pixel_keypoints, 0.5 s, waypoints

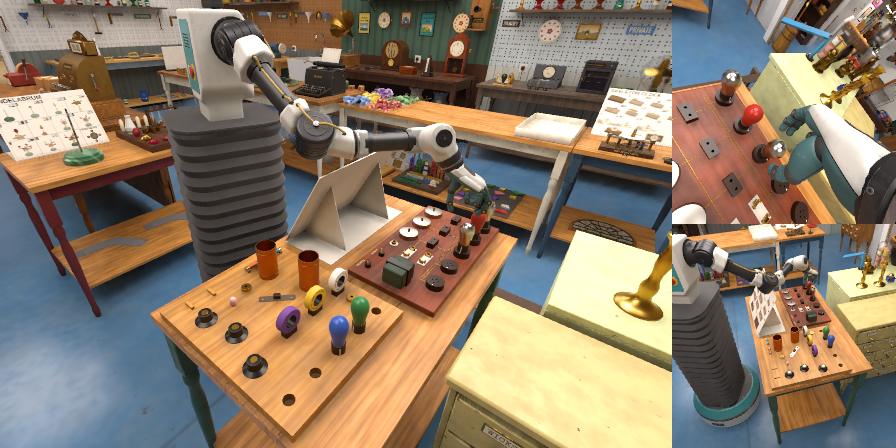R 360 -42 962, -1 86 50, 98 12 -18, 56, tips 15 11 124, 23 82 125, 6 82 125, -10 40 66, -22 40 58. Base. Camera 597, 1 -86 -51

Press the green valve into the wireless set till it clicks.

R636416503613474502642478502t500499500i500500500m500500500r500500500l500499501 B483495481
